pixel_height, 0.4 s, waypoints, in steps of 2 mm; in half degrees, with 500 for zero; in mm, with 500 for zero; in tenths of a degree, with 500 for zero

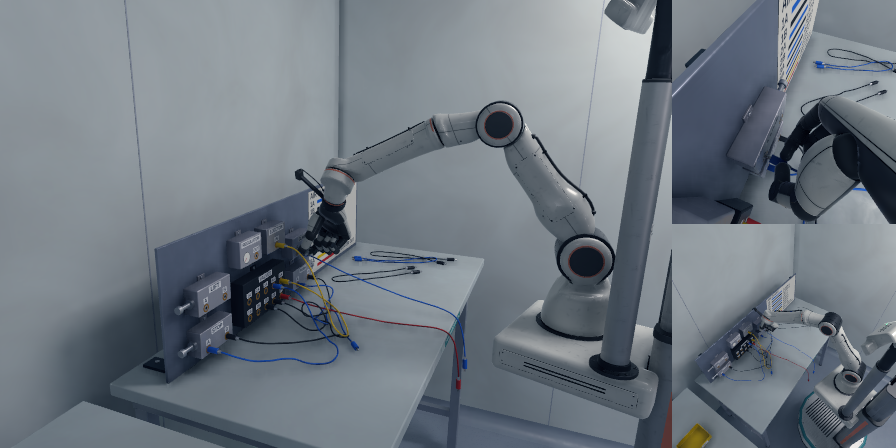R -85 480 1425, -50 86 -10, 36 31 88, 0, tips 25 52 154, 26 78 157, 9 64 89, -14 62 79, -31 60 72. Base. Camera 1471, 0 26 97, 100 -1 0

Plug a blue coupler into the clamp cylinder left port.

R304255495500500501500t502508496i501494497m500500500r500500499l500500500 B500500500
